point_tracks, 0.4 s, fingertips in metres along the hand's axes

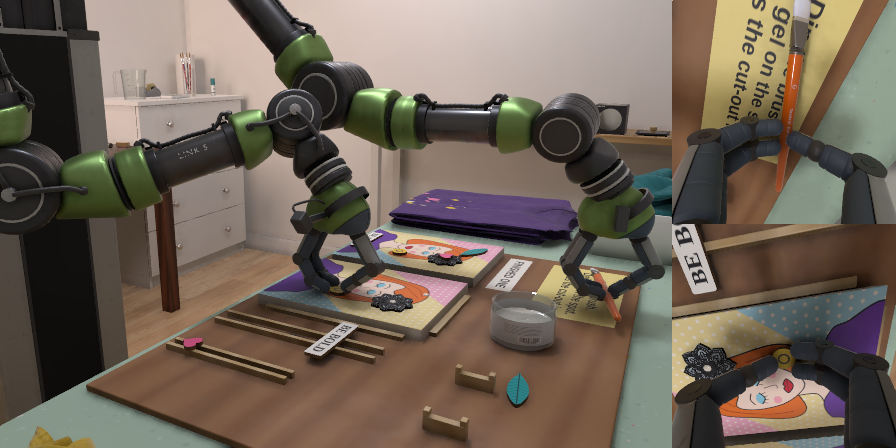R 3 93 810, 0 97 26, -84 -14 53, 11, tips 0 -14 128, 12 15 131, -12 14 131. L 360 98 792, 0 97 25, 97 6 -23, 4, tips 0 11 129, 12 -10 130, -12 -9 130. Base. Camera 1101, 0 -97 -25
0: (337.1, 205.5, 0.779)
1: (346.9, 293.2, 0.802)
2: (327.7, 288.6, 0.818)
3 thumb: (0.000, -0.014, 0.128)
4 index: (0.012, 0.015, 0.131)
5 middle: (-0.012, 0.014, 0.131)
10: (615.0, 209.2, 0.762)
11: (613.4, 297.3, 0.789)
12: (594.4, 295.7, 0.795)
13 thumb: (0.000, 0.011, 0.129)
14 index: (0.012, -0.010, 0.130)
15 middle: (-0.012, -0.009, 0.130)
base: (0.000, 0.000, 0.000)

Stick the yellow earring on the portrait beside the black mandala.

0: (337.2, 205.9, 0.779)
1: (343.4, 292.7, 0.805)
2: (331.1, 289.8, 0.816)
3 thumb: (0.000, -0.006, 0.123)
4 index: (0.012, 0.008, 0.127)
5 middle: (-0.012, 0.007, 0.127)
10: (613.6, 219.3, 0.765)
11: (610.9, 306.6, 0.793)
12: (594.9, 305.2, 0.798)
13 thumb: (0.000, 0.003, 0.125)
14 index: (0.012, 0.002, 0.121)
15 middle: (-0.012, 0.001, 0.123)
